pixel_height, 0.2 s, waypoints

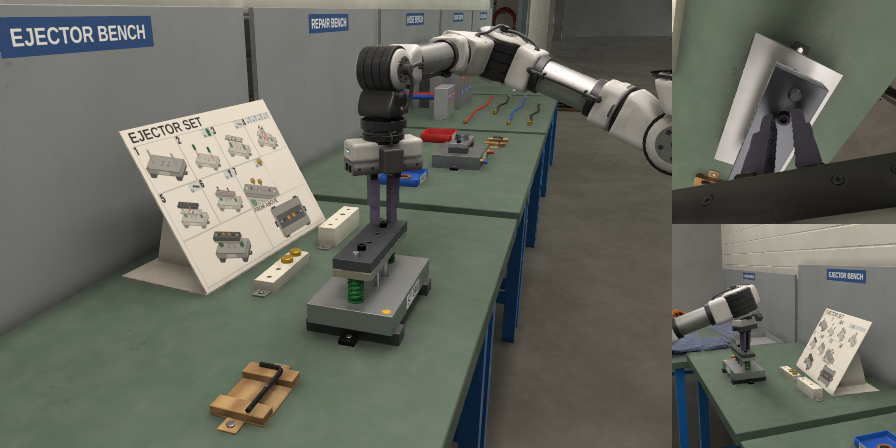R 68 297 905, 1 100 -1, 96 0 28, 17. Base. Camera 435, -1 32 95, 100 2 0

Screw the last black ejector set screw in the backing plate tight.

R382214138500389500500 B500501500
